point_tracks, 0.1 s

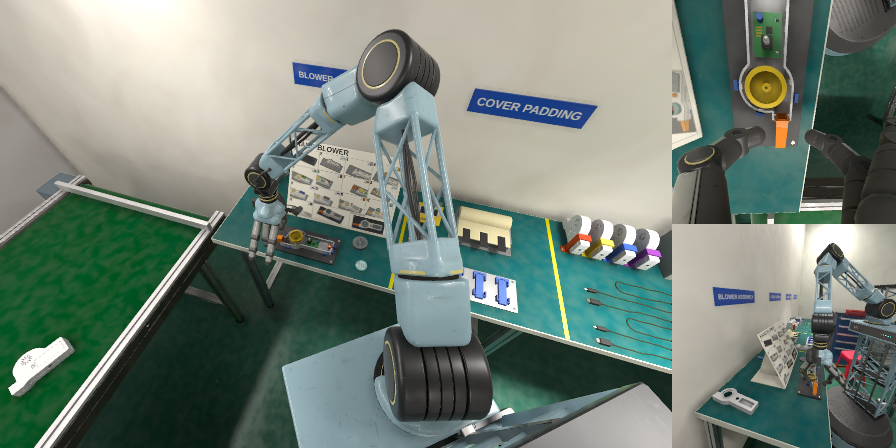R -212 34 1039, -1 67 74, -30 71 -64, 51, tips 0 -37 171, 30 125 157, 0 38 174, -30 124 157. Camera 1715, 0 -62 -78
0: (270.8, 209.0, 0.950)
1: (280.2, 225.4, 1.062)
2: (271.7, 239.9, 1.017)
3: (0.000, -0.037, 0.171)
4: (0.030, 0.125, 0.157)
5: (0.000, 0.038, 0.174)
6: (-0.030, 0.124, 0.157)

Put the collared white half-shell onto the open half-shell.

0: (270.8, 209.1, 0.950)
1: (285.6, 216.4, 1.093)
2: (265.5, 250.7, 0.986)
3: (0.000, -0.089, 0.177)
4: (0.030, 0.124, 0.158)
5: (0.000, 0.085, 0.179)
